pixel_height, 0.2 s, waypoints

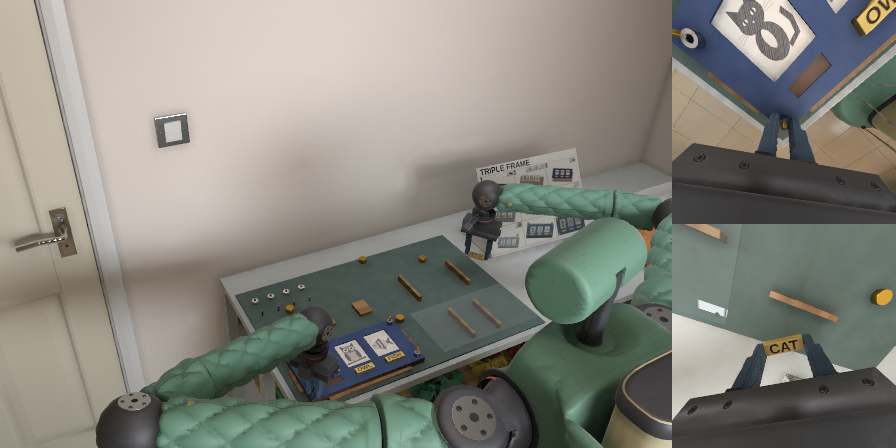R 455 1100 1590, -1 100 0, -87 -1 49, 51. L -37 1148 1064, 0 100 0, 84 0 -54, 15. Base. Camera 1188, 1 53 85, 100 -1 0

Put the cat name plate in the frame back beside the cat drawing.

R467258090500460499494 L313389040500500500511 B500500500
